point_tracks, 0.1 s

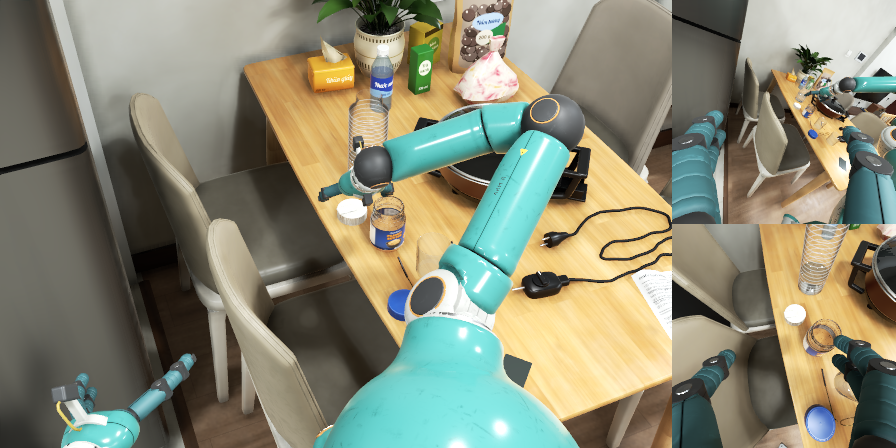R 36 -63 1500, -12 14 98, 97 -17 15, 108, tips 0 -63 146, 12 62 146, -12 62 146. L -257 195 956, 11 -44 89, 93 -27 -25, 126, tips 0 75 145, 12 -74 147, -12 -74 147. Camera 1955, 0 -73 -68
0: (362.8, 179.4, 1.382)
1: (321.7, 196.4, 1.490)
2: (384.2, 186.1, 1.509)
3: (0.000, -0.063, 0.146)
4: (0.012, 0.062, 0.146)
5: (-0.012, 0.062, 0.146)
10: (95.7, 442.2, 0.850)
11: (183.4, 363.2, 0.938)
12: (84.4, 388.4, 0.975)
13: (0.000, 0.075, 0.145)
14: (0.012, -0.074, 0.147)
15: (-0.012, -0.074, 0.147)

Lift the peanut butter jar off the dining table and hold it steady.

0: (382.0, 190.6, 1.428)
1: (342.1, 200.0, 1.541)
2: (404.3, 194.0, 1.553)
3: (0.000, -0.064, 0.145)
4: (0.012, 0.063, 0.146)
5: (-0.012, 0.063, 0.146)
10: (95.7, 442.3, 0.850)
11: (183.4, 363.3, 0.938)
12: (84.4, 388.5, 0.975)
